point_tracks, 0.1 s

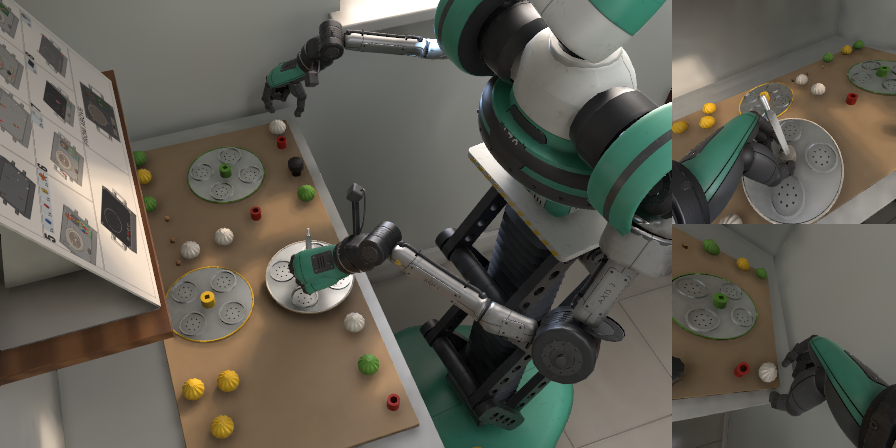R -116 -257 1628, 0 64 77, -98 -16 13, 27, tips 15 18 124, 15 76 125, 6 43 74, -10 40 66, -21 39 60. L -49 89 1363, -9 28 96, 98 -16 14, 10, tips 14 -30 124, 16 -64 125, 6 -45 63, -10 -43 56, -22 -42 51. Base. Camera 1152, 0 -64 -77
0: (280.9, 66.2, 1.536)
1: (293.9, 110.5, 1.625)
2: (273.6, 107.6, 1.631)
3: (0.015, 0.018, 0.124)
4: (0.015, 0.076, 0.125)
5: (0.006, 0.043, 0.074)
6: (-0.010, 0.040, 0.066)
7: (-0.021, 0.039, 0.060)
10: (312.6, 255.1, 1.248)
11: (316.8, 268.7, 1.365)
12: (301.2, 271.4, 1.361)
13: (0.014, -0.030, 0.124)
14: (0.016, -0.064, 0.125)
15: (0.006, -0.045, 0.063)
16: (-0.010, -0.043, 0.056)
17: (-0.022, -0.042, 0.051)
base: (0.000, 0.000, 0.000)

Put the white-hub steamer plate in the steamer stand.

0: (280.8, 66.1, 1.536)
1: (293.7, 110.4, 1.625)
2: (273.7, 107.5, 1.631)
4: (0.015, 0.077, 0.125)
6: (-0.010, 0.041, 0.066)
7: (-0.021, 0.040, 0.060)
10: (315.8, 253.6, 1.249)
11: (314.2, 268.0, 1.365)
12: (304.0, 270.7, 1.360)
13: (0.018, -0.045, 0.119)
14: (0.018, -0.048, 0.120)
17: (-0.021, -0.041, 0.052)
